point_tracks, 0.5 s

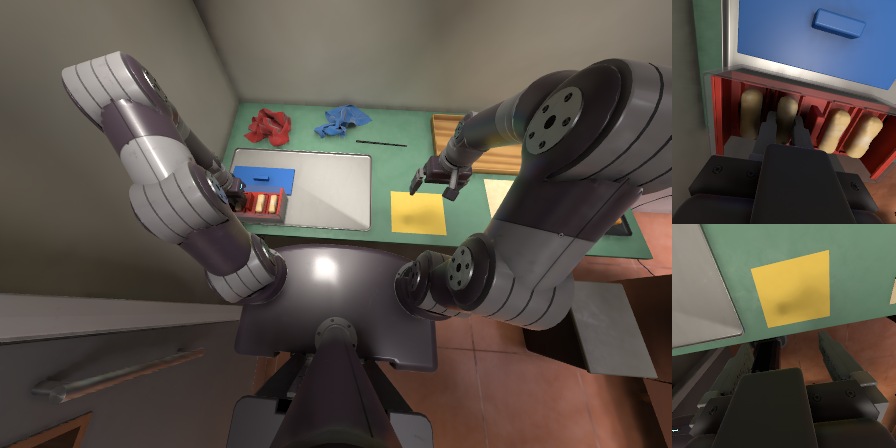R 271 -95 638, 0 36 93, 100 8 -3, 94. L -339 -79 788, 0 34 94, 100 2 -1, 23. Base. Camera 779, 0 -36 -93
0: (450.3, 164.1, 0.526)
1: (410.0, 188.2, 0.640)
2: (450.4, 191.2, 0.637)
10: (222.4, 183.2, 0.675)
11: (244.7, 200.6, 0.788)
12: (232.5, 200.3, 0.788)
base: (0.000, 0.000, 0.000)

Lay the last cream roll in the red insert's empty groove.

0: (450.4, 164.1, 0.527)
1: (410.0, 188.2, 0.640)
2: (450.3, 191.1, 0.637)
10: (222.3, 183.2, 0.675)
11: (246.8, 200.6, 0.787)
12: (230.3, 200.3, 0.788)
